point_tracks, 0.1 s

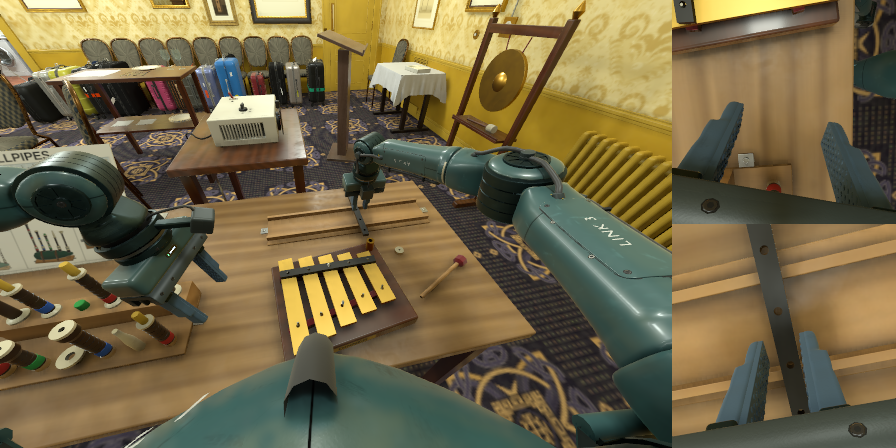R 73 -58 697, -3 57 82, 98 -14 14, 25. L -205 113 359, 25 71 65, -8 69 -72, 60. Base. Camera 504, 0 -73 -69
0: (363.8, 175.7, 0.598)
1: (351.5, 205.4, 0.694)
2: (365.4, 203.5, 0.700)
10: (147.1, 245.2, 0.280)
11: (194.0, 318.5, 0.330)
12: (218.5, 272.7, 0.387)
base: (0.000, 0.000, 0.000)

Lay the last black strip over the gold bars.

0: (362.1, 182.3, 0.617)
1: (350.4, 210.0, 0.713)
2: (363.9, 208.2, 0.719)
10: (147.2, 245.1, 0.280)
11: (194.1, 318.4, 0.330)
12: (218.6, 272.6, 0.388)
